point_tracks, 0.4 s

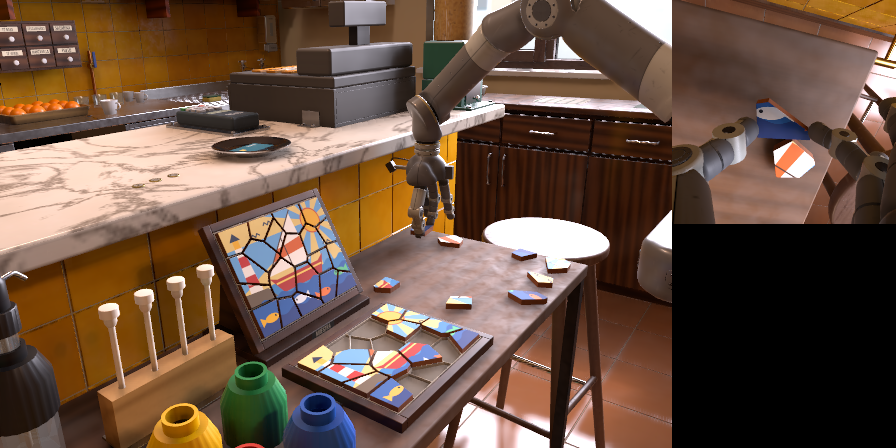R 219 -1 1417, 3 94 33, 49 -30 82, 49, tips 0 -38 176, 30 98 175, 0 35 178, -30 103 174. Base. Camera 517, -3 -94 -33
0: (425.5, 175.5, 1.377)
1: (419.0, 227.1, 1.389)
2: (429.2, 218.6, 1.445)
3: (0.000, -0.038, 0.176)
4: (0.030, 0.098, 0.175)
5: (0.000, 0.035, 0.178)
6: (-0.030, 0.103, 0.174)
base: (0.000, 0.000, 0.000)

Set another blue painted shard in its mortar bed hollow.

0: (450.5, 175.7, 1.315)
1: (444.8, 228.8, 1.333)
2: (452.4, 221.7, 1.377)
3: (0.000, -0.032, 0.174)
4: (0.030, 0.094, 0.177)
5: (0.000, 0.025, 0.176)
6: (-0.030, 0.108, 0.170)
